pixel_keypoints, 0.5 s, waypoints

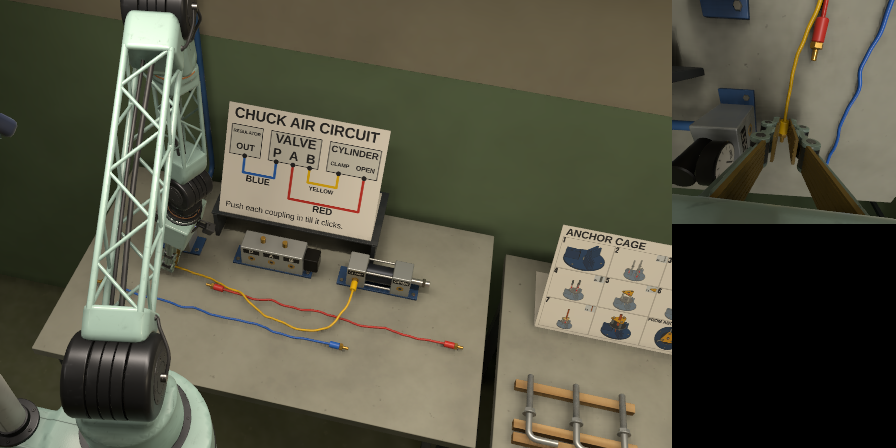R -443 99 1881, -30 55 78, -29 73 -62, 15. Base. Camera 1563, 5 -64 -77

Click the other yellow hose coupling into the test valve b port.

R341518500337549497333558502 B500500500
